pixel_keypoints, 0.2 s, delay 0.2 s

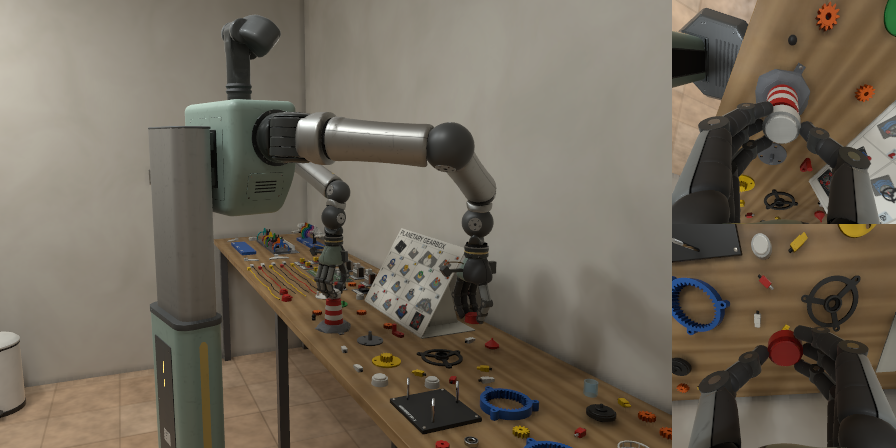R 349 227 1415, 0 99 15, -35 -14 92, 37, tips 0 -27 145, 23 20 146, 0 28 147, -23 19 146. L -6 210 1770, 1 99 15, 68 -11 72, 40, tips 0 27 145, 23 -21 145, 0 -31 147, -23 -21 146. Base. Camera 602, -1 -99 -15

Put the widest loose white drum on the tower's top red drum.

R638563500641636505631628495t500506499i500499500m500489497r500500500 L497547501502600498492604504t500493498i500499500m500510498r500500499 B500500500
